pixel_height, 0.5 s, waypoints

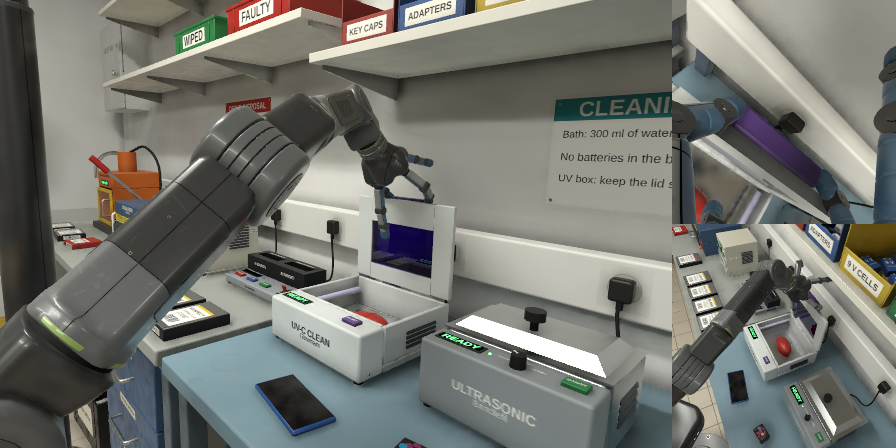R 157 98 934, 55 68 48, 66 0 -75, 84, tips 0 -51 146, 101 0 140, 1 49 146, -98 0 141. Camera 385, 0 17 99, 100 -2 0

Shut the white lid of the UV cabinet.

R381205276497500504485t500520496i501500500m499472494r507500503
